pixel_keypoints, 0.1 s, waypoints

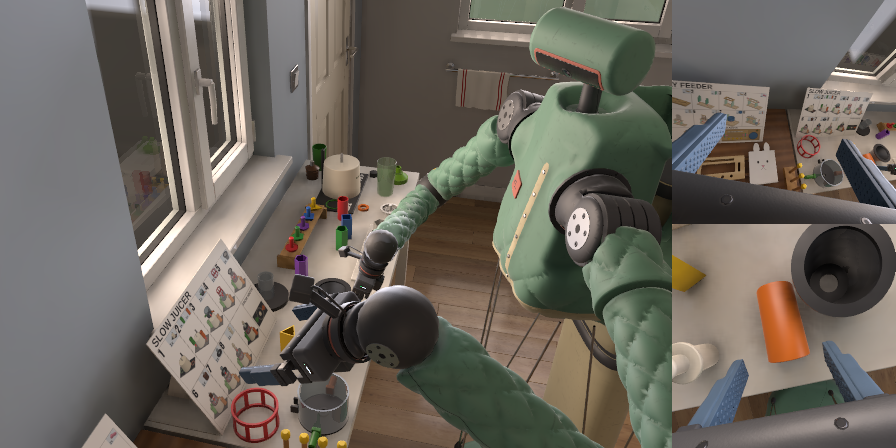R 52 214 1710, -30 75 59, 25 -53 81, 75. L -76 155 810, -68 21 70, 51 -55 66, 110. Base. Camera 1230, 1 -84 -55

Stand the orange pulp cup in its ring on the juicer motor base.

R531580510514642510521609509 L504661500468627500412727500 B500501500
